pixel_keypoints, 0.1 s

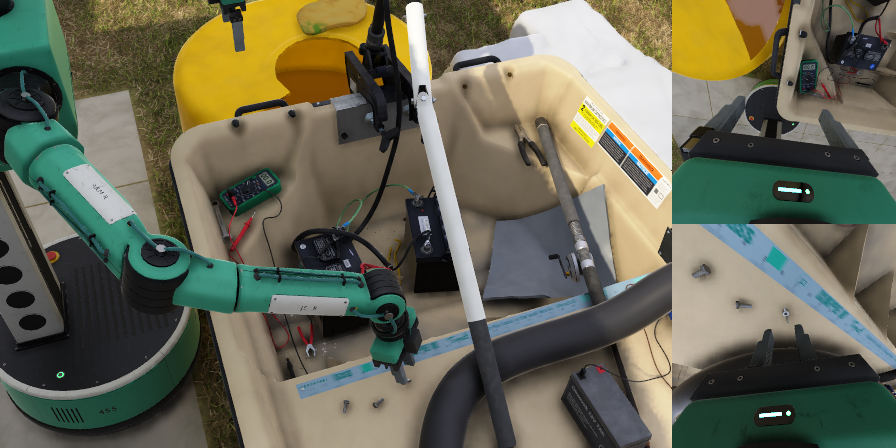R 129 271 1361, 25 72 65, 40 -68 61, 32. L -220 -414 1557, 1 68 73, 31 69 -65, 110. Camera 1436, -1 -68 -73

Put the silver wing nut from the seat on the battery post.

R555655504563732504572698504 L391139500404235500390187500
